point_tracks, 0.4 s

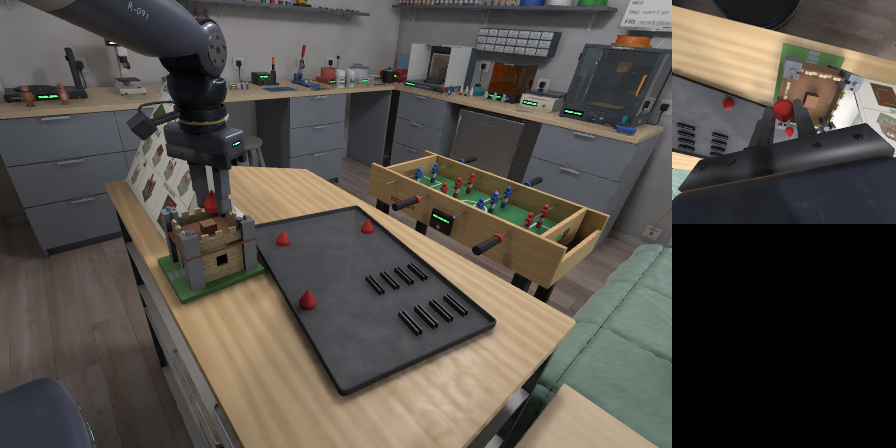R -198 -35 562, -6 86 50, -92 -24 31, 29. Base. Camera 429, 6 -87 -50
0: (202.2, 126.7, 0.501)
1: (224.6, 204.5, 0.554)
2: (200.2, 197.8, 0.569)
base: (0.000, 0.000, 0.000)

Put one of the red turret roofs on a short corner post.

0: (171.7, 144.4, 0.488)
1: (194.9, 221.9, 0.542)
2: (174.7, 215.7, 0.554)
